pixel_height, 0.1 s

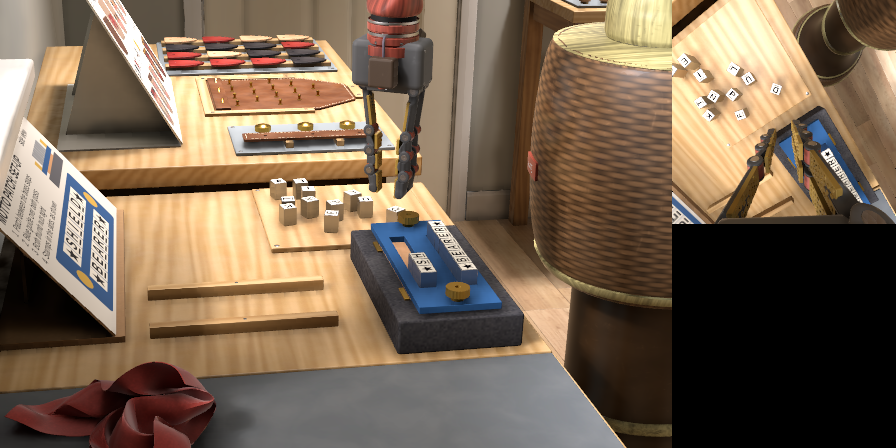R 76 460 1360, 1 100 0, 94 -1 -35, 25. Camera 555, 1 36 93, 100 -1 0

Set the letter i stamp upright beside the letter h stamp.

R365166095501535501500
